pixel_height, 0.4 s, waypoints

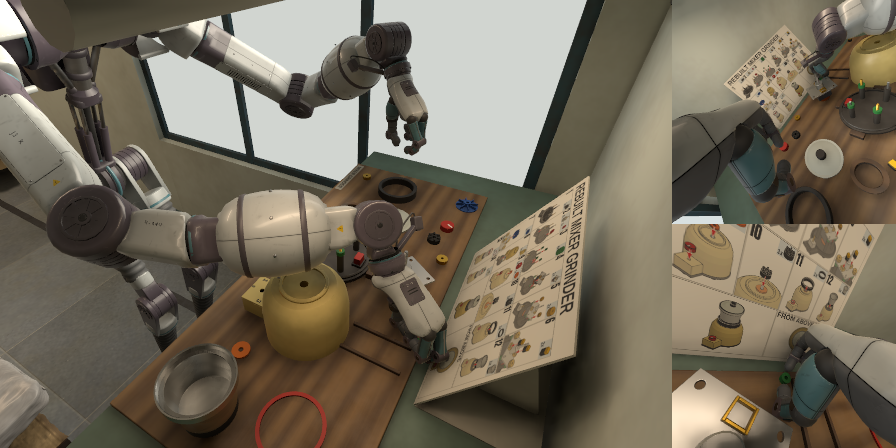R 135 618 411, -1 100 0, 51 0 -86, 14, tips 24 34 133, 26 82 135, 9 54 93. L 159 433 845, 0 100 1, -50 -1 86, 13, tips 24 -35 133, 26 -82 136, 9 -55 92. Base. Camera 629, -1 62 78, 100 2 0

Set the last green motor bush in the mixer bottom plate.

R412344011499499499494t500505500i501494500m500500500 L402148196500500500501t500500500i500499500m500500500 B500499500
